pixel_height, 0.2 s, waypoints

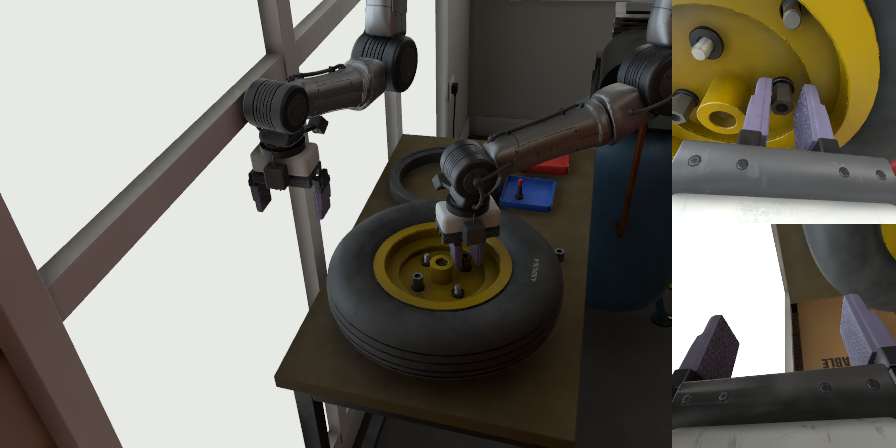R -127 585 870, 0 100 0, 94 0 -33, 94. L 155 724 875, 0 100 0, 99 0 12, 24. Camera 837, -6 59 81, 100 10 0

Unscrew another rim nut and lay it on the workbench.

R292202252 L466254112500563500500
